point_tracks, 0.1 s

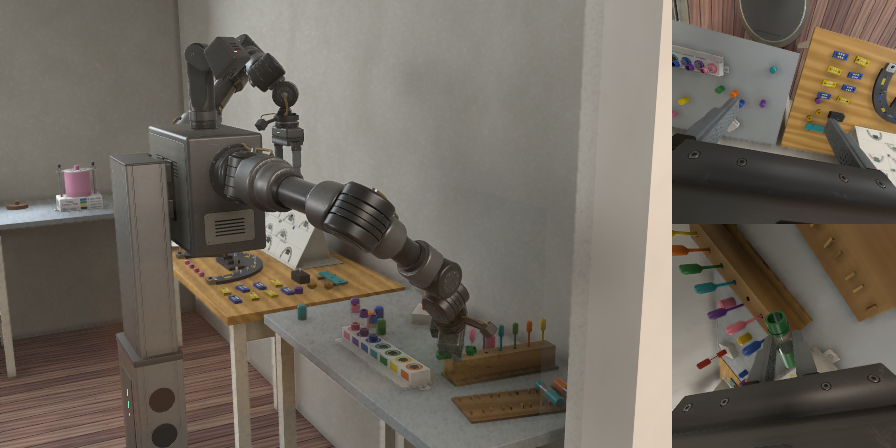R 269 280 1708, 24 62 75, -22 78 -58, 22. L -133 -148 2148, 2 98 21, -45 -18 88, 110. Base. Camera 734, -2 -98 -21
0: (450.2, 321.4, 1.619)
1: (458.3, 341.8, 1.721)
2: (456.0, 358.5, 1.696)
10: (285.6, 125.9, 2.123)
11: (278.0, 166.6, 2.205)
12: (296.4, 172.4, 2.091)
base: (0.000, 0.000, 0.000)

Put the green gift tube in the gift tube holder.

0: (439.0, 319.8, 1.630)
1: (448.2, 337.9, 1.734)
2: (448.9, 353.9, 1.711)
10: (285.5, 125.8, 2.123)
11: (277.9, 166.5, 2.205)
12: (296.3, 172.3, 2.091)
